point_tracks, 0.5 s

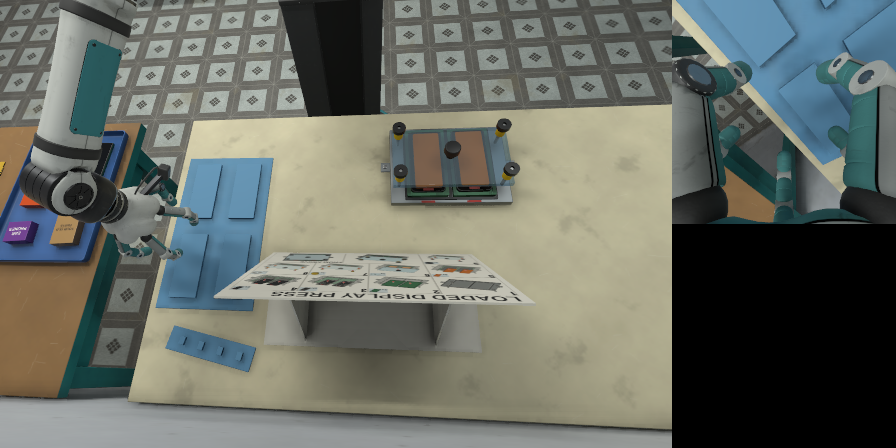R -356 9 750, 14 25 96, -8 97 -24, 101, tips 0 -59 147, 56 -18 147, 34 48 146, -34 48 147, -55 -18 146. Base. Camera 739, -10 -39 -92
0: (124.4, 211.2, 0.636)
1: (170.3, 199.9, 0.765)
2: (159.1, 256.2, 0.736)
3: (0.000, -0.059, 0.147)
4: (0.056, -0.018, 0.147)
5: (0.034, 0.048, 0.146)
6: (-0.034, 0.048, 0.147)
7: (-0.055, -0.018, 0.146)
base: (0.000, 0.000, 0.000)

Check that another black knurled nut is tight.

0: (124.9, 213.5, 0.637)
1: (170.7, 201.5, 0.766)
2: (159.6, 258.1, 0.737)
4: (0.056, -0.019, 0.147)
7: (-0.056, -0.018, 0.146)
base: (0.083, -0.002, 0.000)
